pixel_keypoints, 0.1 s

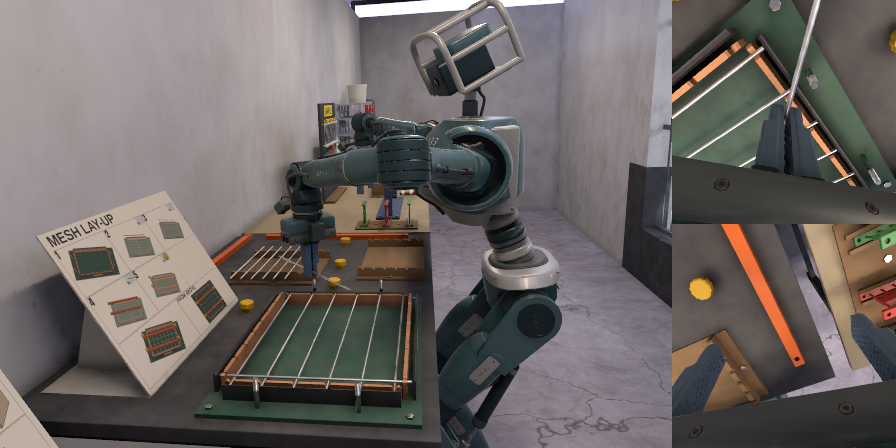R 98 -119 1755, 5 97 22, 34 -23 91, 110. L -55 102 1170, 4 97 23, 84 -16 52, 3. Base. Camera 436, -5 -97 -22

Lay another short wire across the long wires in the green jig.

R527389500 L472496454477579453471581454 B500500500
